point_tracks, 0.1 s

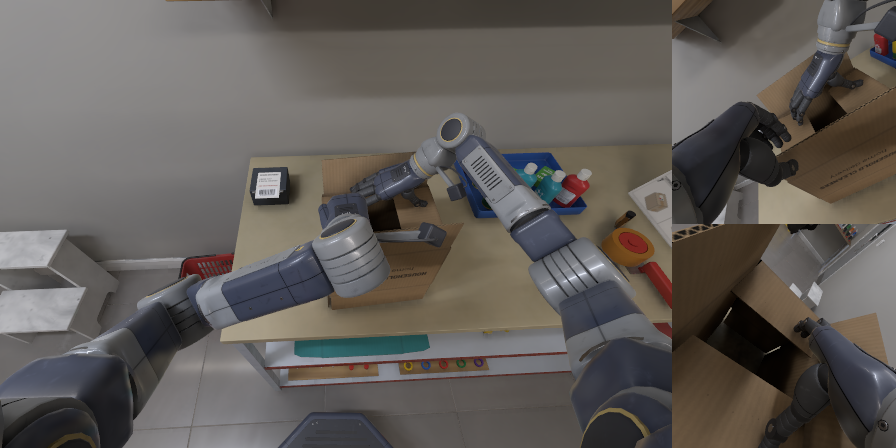R 122 -30 741, 1 54 84, -99 10 -5, 96, tips 13 -37 105, 21 130 107, 4 131 108, -12 130 105, -31 125 83. L 36 19 572, 8 42 90, 10 90 -43, 26, tips 15 -26 125, 21 -67 125, 4 -67 126, -13 -68 121, -28 -70 109. Base. Head 1 53. Camera 824, 0 -60 -80
0: (394.4, 177.0, 0.640)
1: (410.6, 208.1, 0.745)
2: (362.3, 212.8, 0.738)
3: (0.013, -0.037, 0.105)
4: (0.021, 0.130, 0.107)
5: (0.004, 0.131, 0.108)
6: (-0.012, 0.130, 0.105)
7: (-0.031, 0.125, 0.083)
10: (353.0, 201.2, 0.464)
11: (356.5, 244.7, 0.562)
12: (353.3, 222.0, 0.582)
13: (0.015, -0.026, 0.125)
14: (0.021, -0.067, 0.125)
15: (0.004, -0.067, 0.126)
16: (-0.013, -0.068, 0.121)
17: (-0.028, -0.070, 0.109)
base: (0.000, 0.000, 0.000)
head: (0.010, 0.931)

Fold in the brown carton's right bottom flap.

0: (395.2, 177.7, 0.643)
1: (410.5, 208.9, 0.748)
2: (362.5, 213.3, 0.740)
3: (0.014, -0.037, 0.105)
5: (0.004, 0.130, 0.108)
6: (-0.013, 0.131, 0.105)
7: (-0.031, 0.126, 0.083)
10: (361.6, 192.9, 0.442)
11: (363.6, 238.5, 0.542)
12: (359.9, 210.8, 0.563)
13: (0.015, -0.021, 0.125)
14: (0.021, -0.073, 0.125)
15: (0.004, -0.073, 0.126)
16: (-0.013, -0.074, 0.121)
17: (-0.028, -0.076, 0.109)
